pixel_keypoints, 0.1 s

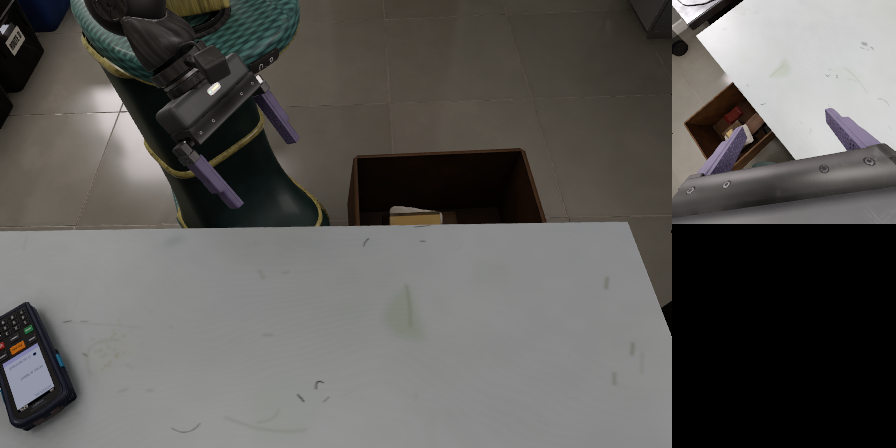R -93 -73 565, 53 69 49, -51 72 -47, 110. Camera 1395, -6 -54 -84

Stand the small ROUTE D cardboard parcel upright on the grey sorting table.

R403298557477357574431460587
